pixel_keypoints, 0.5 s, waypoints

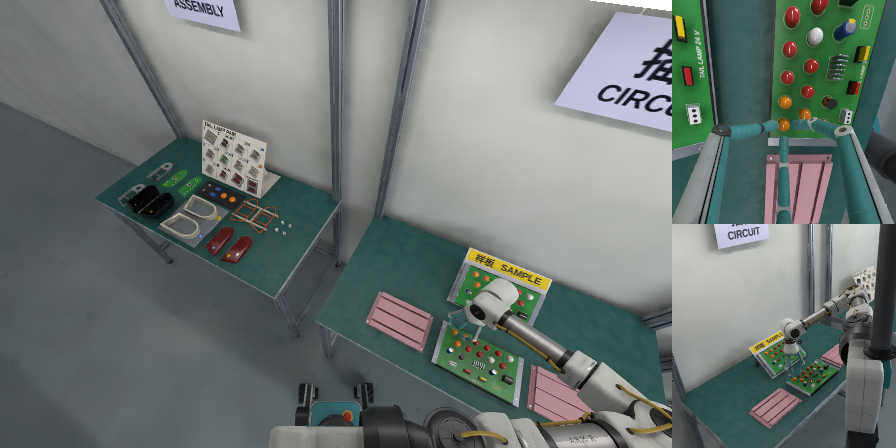R 456 393 1022, -7 64 76, -80 42 -42, 20, tips 0 -16 200, 15 9 199, -14 8 200. Base. Camera 1880, -1 -58 -81

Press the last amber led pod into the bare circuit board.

R632642495620655496617659506t500512500i492495500m510494500
